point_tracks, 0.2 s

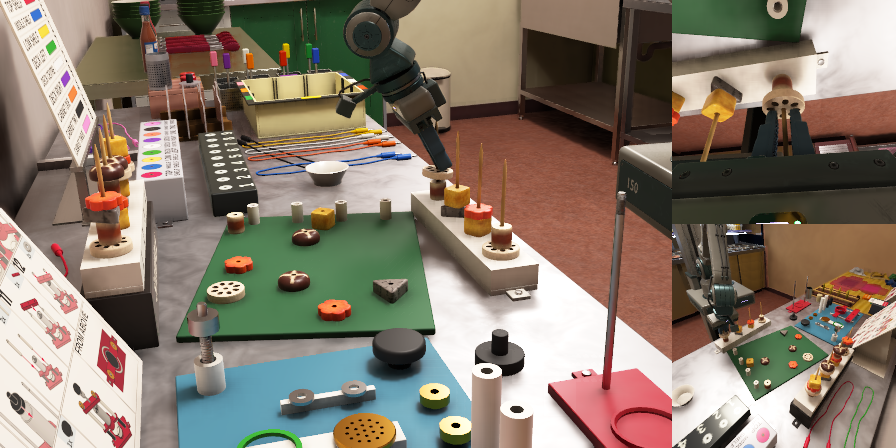R 158 -97 1172, 48 80 36, -14 -34 93, 13. Base. Camera 422, -5 -94 -35
0: (403.7, 90.3, 1.128)
1: (442.8, 161.5, 1.156)
2: (436.9, 155.8, 1.187)
base: (0.000, 0.000, 0.000)

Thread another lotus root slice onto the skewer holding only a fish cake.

0: (404.7, 99.4, 1.132)
1: (443.3, 170.3, 1.160)
2: (437.4, 164.5, 1.191)
